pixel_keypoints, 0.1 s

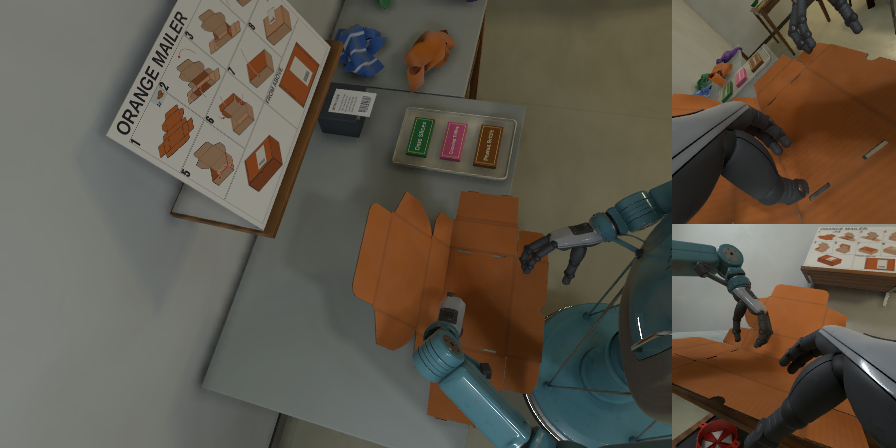R 451 105 1074, -36 79 49, -93 -30 -20, 85, tips 15 -13 123, 21 87 125, 4 87 126. L 250 216 1064, 18 41 89, -22 90 -37, 45, tips 15 -17 124, 21 -77 125, 4 -77 125. Base. Camera 1906, -18 -41 -89

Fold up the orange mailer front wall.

R742507504724582500689561500t500512502i500500500m500500500 L616619512611664510616617512t500500500i500500500m500500499 B500500500
